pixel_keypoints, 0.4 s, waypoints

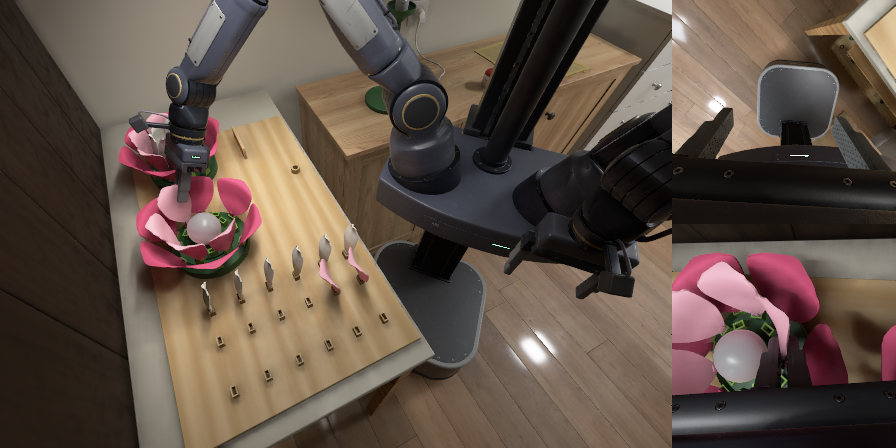R -335 -62 727, -27 88 39, -63 -47 62, 6. L 337 87 540, -1 59 81, -92 -32 22, 100. Base. Camera 684, 2 -59 -80

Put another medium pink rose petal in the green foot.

R352379510351466502344453516 L754516500669560500747599500 B500500500
